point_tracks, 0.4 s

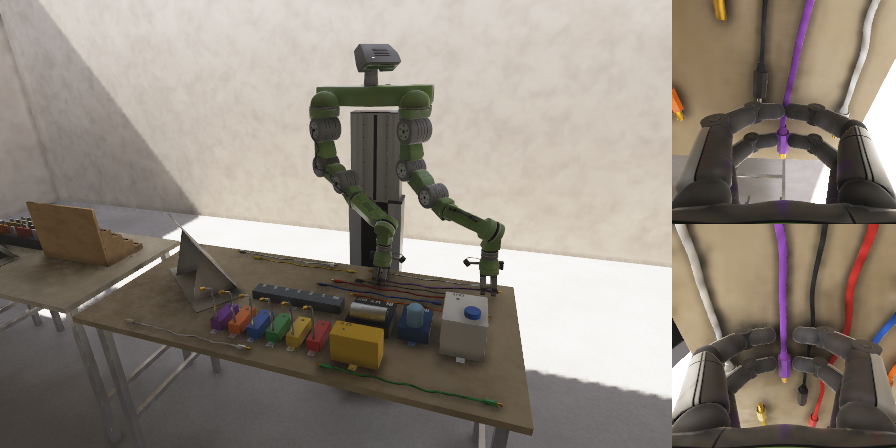R 185 241 1587, -4 92 40, -29 37 -88, 16, tips 18 -15 130, 18 16 130, -18 16 130, -18 -16 130. L 572 259 1446, 9 93 35, 31 -36 88, 0, tips 19 8 130, 18 -7 130, -18 -13 130, -18 12 129. Base. Camera 827, -3 -93 -38
0: (382.1, 255.6, 1.540)
1: (380.4, 279.0, 1.603)
2: (378.8, 283.3, 1.571)
3: (0.018, -0.015, 0.130)
4: (0.018, 0.016, 0.130)
5: (-0.018, 0.016, 0.130)
6: (-0.018, -0.016, 0.130)
10: (488.1, 263.3, 1.403)
11: (486.4, 290.3, 1.454)
12: (486.6, 293.1, 1.437)
13: (0.019, 0.008, 0.130)
14: (0.018, -0.007, 0.130)
15: (-0.018, -0.013, 0.130)
16: (-0.018, 0.012, 0.129)
base: (0.000, 0.000, 0.000)

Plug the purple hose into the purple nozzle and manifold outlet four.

0: (382.0, 255.8, 1.541)
1: (380.0, 279.8, 1.600)
2: (378.9, 283.0, 1.577)
3: (0.018, -0.011, 0.130)
4: (0.018, 0.010, 0.130)
5: (-0.018, 0.015, 0.131)
6: (-0.018, -0.015, 0.131)
10: (488.2, 263.4, 1.403)
11: (486.4, 290.4, 1.454)
12: (486.7, 293.2, 1.437)
13: (0.018, -0.010, 0.115)
14: (0.018, 0.020, 0.108)
15: (-0.018, 0.014, 0.110)
16: (-0.018, -0.014, 0.110)
